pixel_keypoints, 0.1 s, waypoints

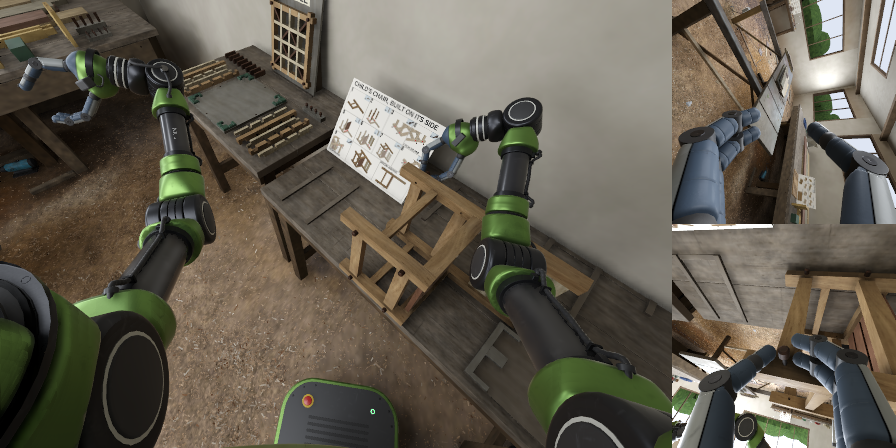R 256 -143 775, -50 62 61, 68 72 -17, 17, tips 0 -18 145, 12 17 146, -12 17 146. L -607 -257 589, -87 50 -3, -36 -67 -64, 51, tips 0 35 145, 12 -34 146, -12 -34 147. Base. Head 8 55. Camera 1630, 0 -57 -82

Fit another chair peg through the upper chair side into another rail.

R626368502585413502598429500t500500500i500500500m500500500 L262275499196293503227337496t500500500i500500500m500500499 B500500500 E499500
